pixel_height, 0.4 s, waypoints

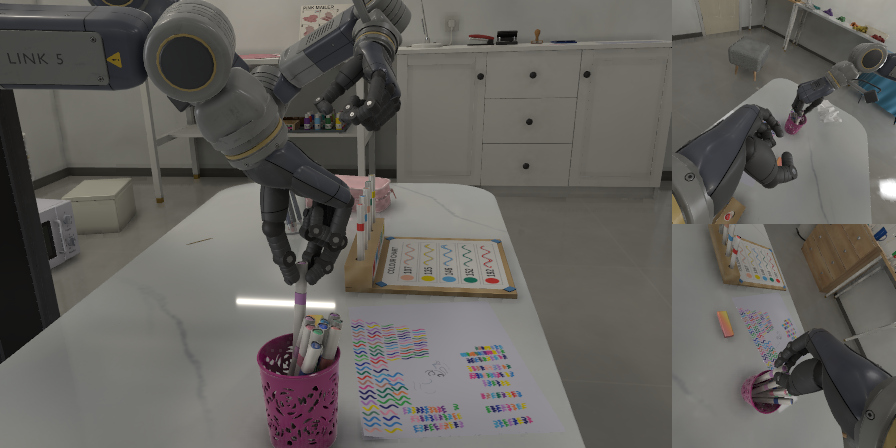R -43 231 534, -7 99 -8, 83 10 54, 3, tips 15 37 124, 24 57 125, 6 55 125, -10 42 56, -22 42 51. L -10 115 747, -67 63 -38, -57 -12 81, 15, tips 17 -26 106, 18 -68 108, 7 -44 74, -10 -40 66, -21 -39 59. Base. Camera 404, -1 33 95, 100 3 0

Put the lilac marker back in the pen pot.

R298293146500500500497t500510497i499494498m500496498r500500500l501499501 L330120289500500500499t500500500i500501500m500500500r500500499l499500500 B500500500
